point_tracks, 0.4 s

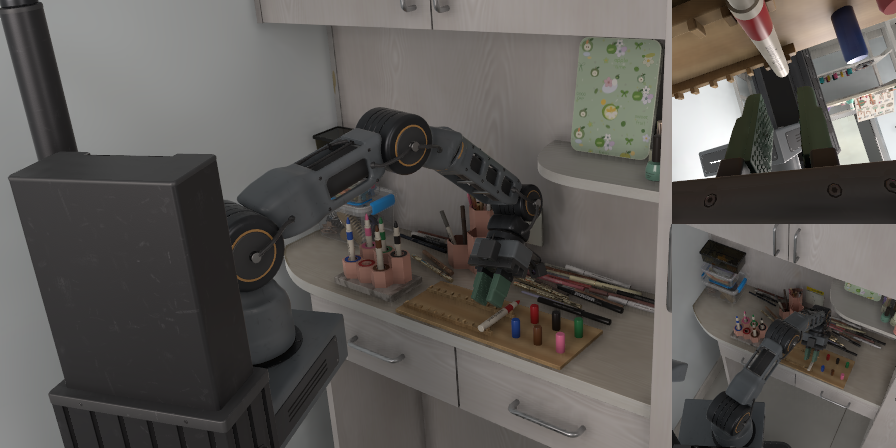R 272 131 1472, -34 91 -25, 68 5 -73, 23. Base. Camera 776, -11 -92 -38
0: (505.8, 235.1, 1.503)
1: (477.3, 294.8, 1.488)
2: (496.7, 297.4, 1.457)
base: (0.000, 0.000, 0.000)

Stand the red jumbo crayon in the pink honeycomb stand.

0: (515.9, 241.3, 1.526)
1: (487.9, 300.2, 1.511)
2: (507.3, 302.9, 1.480)
